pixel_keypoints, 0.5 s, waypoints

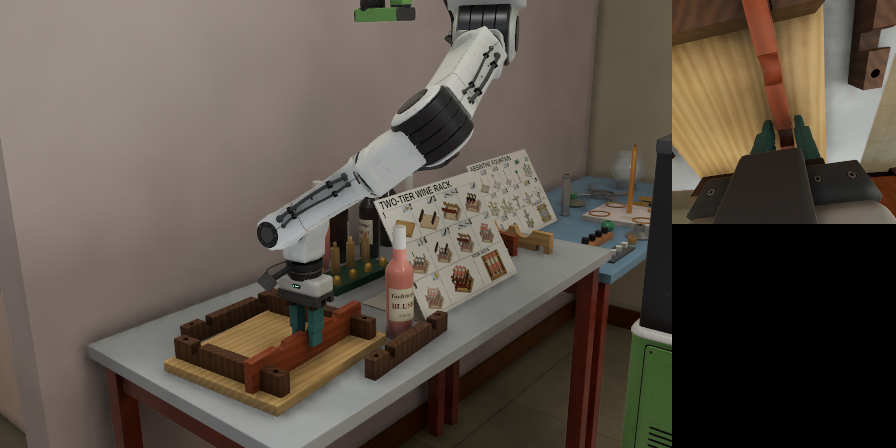R -54 211 1290, 2 96 27, 80 14 -58, 30. Base. Camera 619, -3 -96 -27

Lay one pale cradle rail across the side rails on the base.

R472522502462608503486617501 B500500500
